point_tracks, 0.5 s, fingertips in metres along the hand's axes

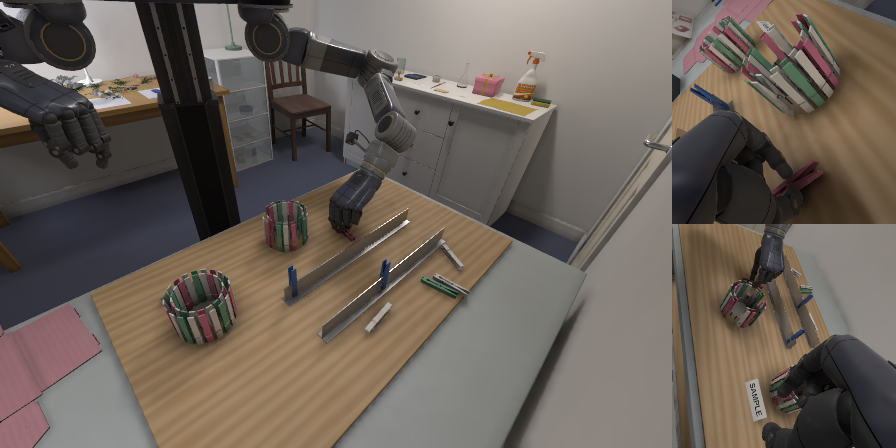R -377 -97 461, -4 79 62, 100 -1 7, 14, tips 15 26 124, 15 68 125, 7 44 74, -10 41 66, -21 39 59. L 18 5 717, -7 82 58, 75 -34 57, 4, tips 15 -34 123, 16 -61 124, 7 -45 64, -10 -42 57, -22 -41 52. Base. Camera 473, 4 -79 -61
0: (40.1, 71.7, 0.387)
1: (72.2, 158.7, 0.459)
2: (96.5, 158.9, 0.462)
3 thumb: (0.015, 0.026, 0.124)
4 index: (0.015, 0.068, 0.125)
5 middle: (0.007, 0.044, 0.074)
6 ring: (-0.010, 0.041, 0.066)
7 little: (-0.021, 0.039, 0.059)
10: (347.3, 179.3, 0.648)
11: (346.3, 223.6, 0.724)
12: (338.9, 227.1, 0.711)
13 thumb: (0.015, -0.034, 0.123)
14 index: (0.016, -0.061, 0.124)
15 middle: (0.007, -0.045, 0.064)
16 ring: (-0.010, -0.042, 0.057)
17 little: (-0.022, -0.041, 0.052)
base: (0.000, 0.000, 0.000)

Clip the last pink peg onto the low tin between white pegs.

0: (39.7, 71.9, 0.387)
1: (71.9, 158.9, 0.459)
2: (96.3, 159.0, 0.462)
3 thumb: (0.015, 0.027, 0.124)
4 index: (0.014, 0.068, 0.125)
5 middle: (0.006, 0.044, 0.074)
6 ring: (-0.010, 0.041, 0.065)
10: (338.1, 169.4, 0.657)
11: (345.5, 217.7, 0.718)
12: (337.2, 221.5, 0.704)
13 thumb: (0.015, -0.031, 0.124)
14 index: (0.016, -0.062, 0.124)
15 middle: (0.007, -0.044, 0.067)
16 ring: (-0.010, -0.041, 0.060)
17 little: (-0.022, -0.041, 0.055)
